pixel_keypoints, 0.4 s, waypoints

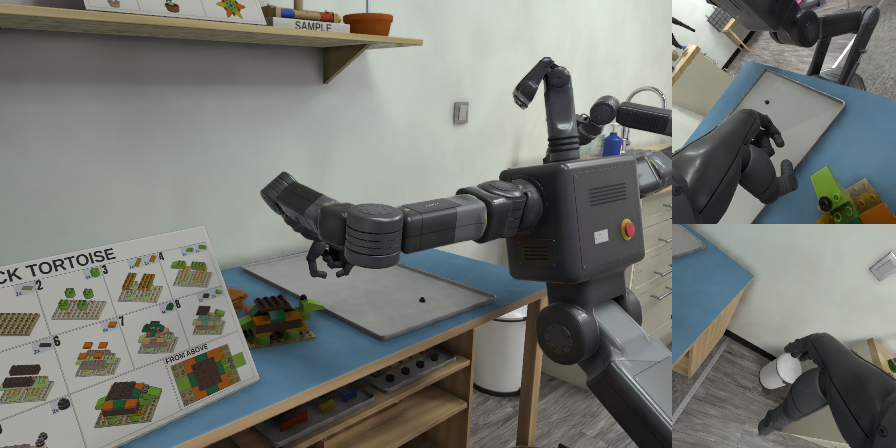R 677 -146 1703, 0 97 23, -58 -19 79, 96, tips 15 -12 123, 21 106 124, 4 106 125, -13 107 122, -28 104 102. L -11 122 1258, -1 97 23, -95 6 -29, 10, tips 18 -29 106, 18 -64 108, 7 -44 73, -10 -41 62, -21 -39 57. Base. Camera 1254, 0 -97 -23

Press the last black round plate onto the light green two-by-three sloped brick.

R727366500741430500706423500 L554490560547564561561563558t500500500i500500500m499501501r500501503l500500503
